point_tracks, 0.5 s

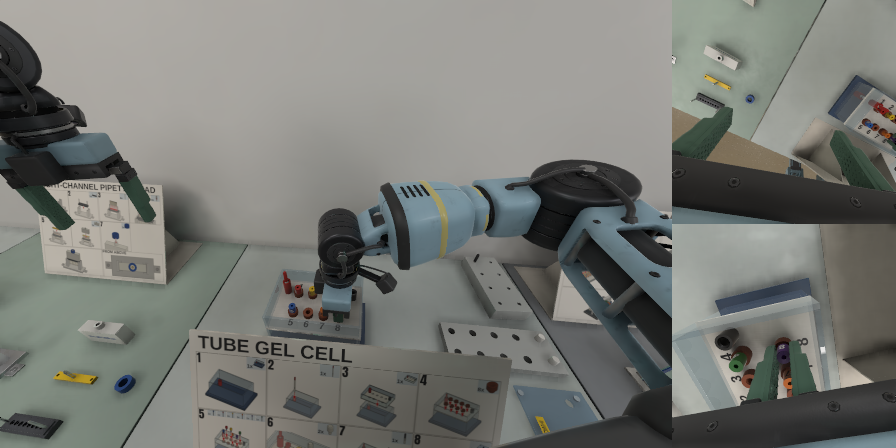R 6 186 474, 0 79 61, -11 60 -79, 14. L -366 -12 356, 0 80 60, 99 -10 13, 110. Base. Camera 1405, 0 -80 -60
0: (338.4, 273.7, 0.401)
1: (338.8, 303.8, 0.488)
2: (337.2, 318.4, 0.461)
10: (45.9, 138.4, 0.284)
11: (149.5, 211.8, 0.365)
12: (57.7, 219.8, 0.348)
base: (0.000, 0.000, 0.000)

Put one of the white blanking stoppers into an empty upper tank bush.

0: (339.0, 274.8, 0.403)
1: (339.6, 301.4, 0.496)
2: (337.2, 322.8, 0.457)
10: (46.2, 138.2, 0.284)
11: (149.5, 211.7, 0.365)
12: (57.8, 219.6, 0.348)
